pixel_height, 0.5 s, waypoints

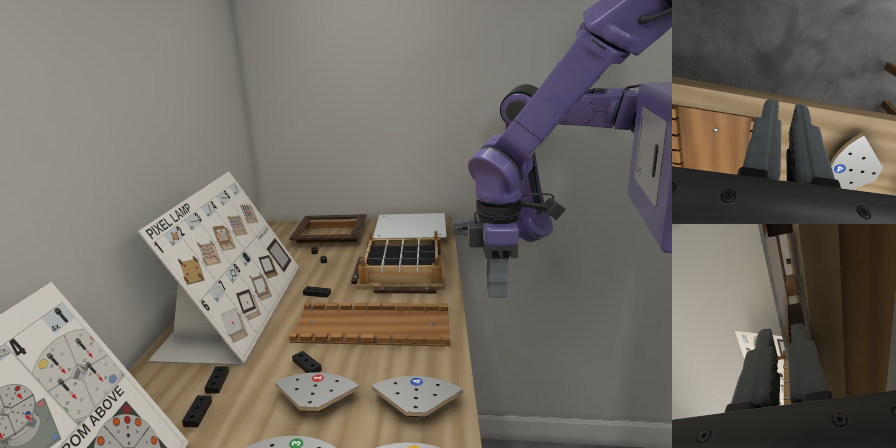R 300 509 1351, -98 0 18, 0 100 0, 14. L 236 401 766, 0 100 0, -17 0 -99, 12. Base. Camera 531, -3 33 94, 100 8 0

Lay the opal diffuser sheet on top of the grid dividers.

R445226025 L496286130 B500500500
